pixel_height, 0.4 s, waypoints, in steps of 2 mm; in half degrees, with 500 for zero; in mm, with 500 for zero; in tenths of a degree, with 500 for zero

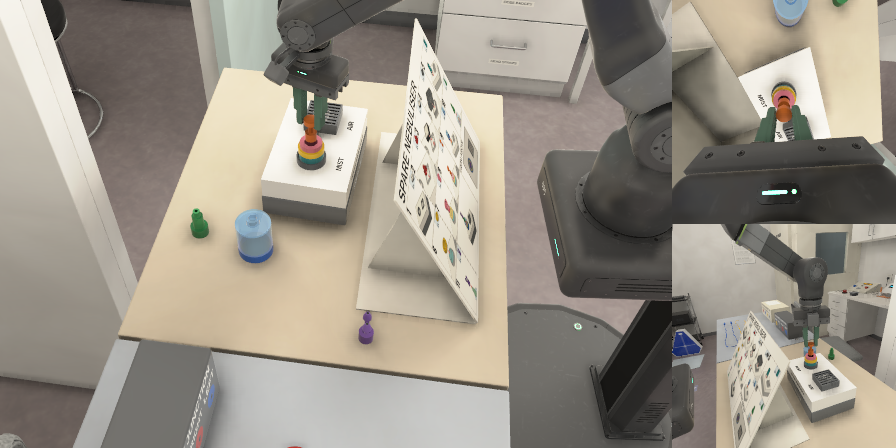R -30 753 867, 0 100 0, -89 0 45, 22. Base. Camera 1737, 1 76 65, 100 -1 0

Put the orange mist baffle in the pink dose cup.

R310122487500500500499 B500500500
